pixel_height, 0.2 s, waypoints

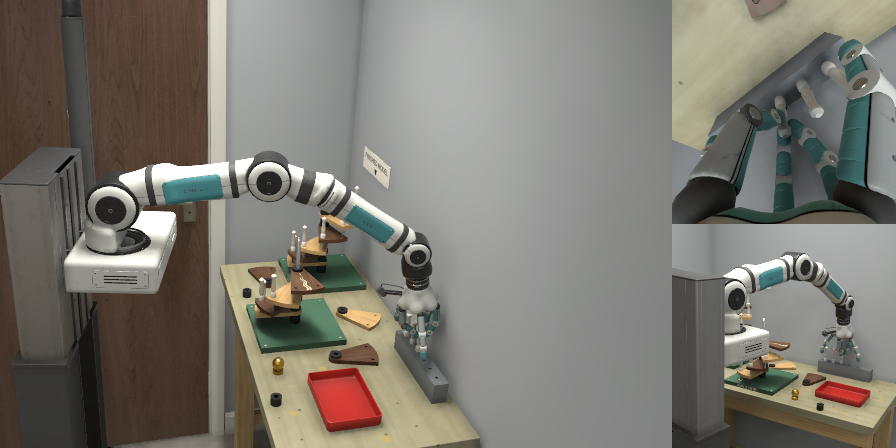R 286 920 1521, 17 98 8, 94 -18 28, 6, tips 0 -11 146, 89 -29 145, 6 9 146, -7 9 146, -90 -30 145. Base. Camera 1017, 3 38 92, 100 -7 0

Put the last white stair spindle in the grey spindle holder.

R419332094502500500494t500499500i500500500m499500500r500499500l499500499 B500499500
